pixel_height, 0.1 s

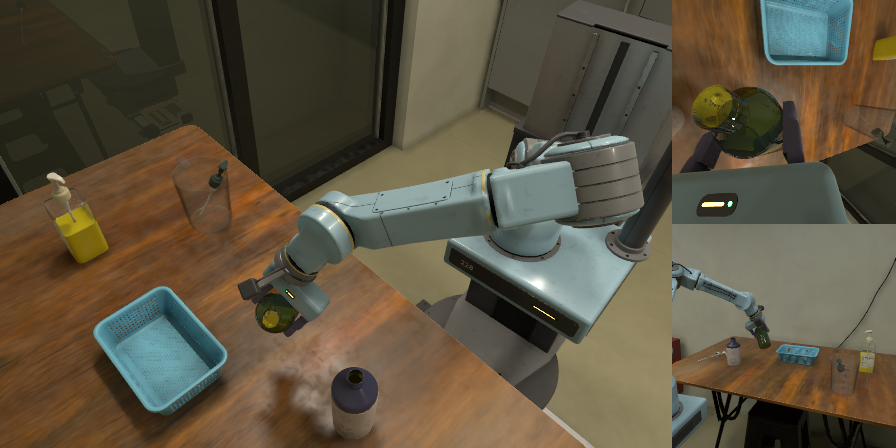R -119 661 493, -59 80 -3, -70 -50 51, 62. Base. Camera 863, 0 71 71, 100 0 0

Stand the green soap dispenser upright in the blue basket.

R239293199485508505491 B500500500
